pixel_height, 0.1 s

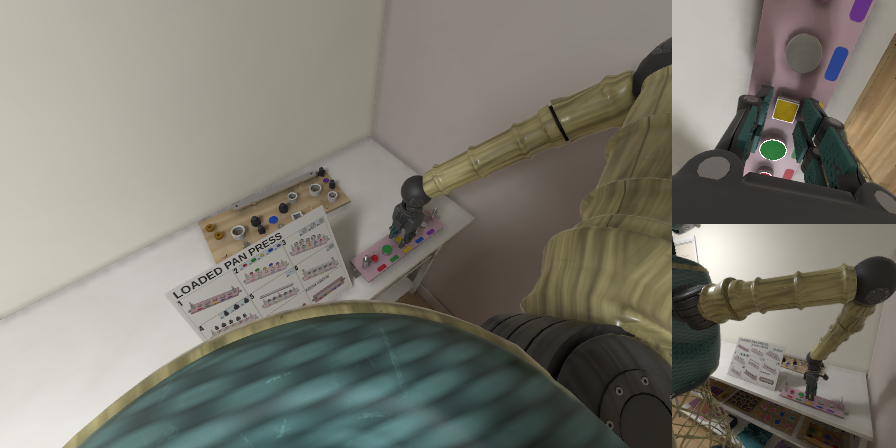R 221 800 520, -1 100 0, 59 1 -81, 35. Base. Head -20 54. Camera 846, 0 81 58, 100 0 0

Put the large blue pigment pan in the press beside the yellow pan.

R393232062500508500500 B500500500 E500500
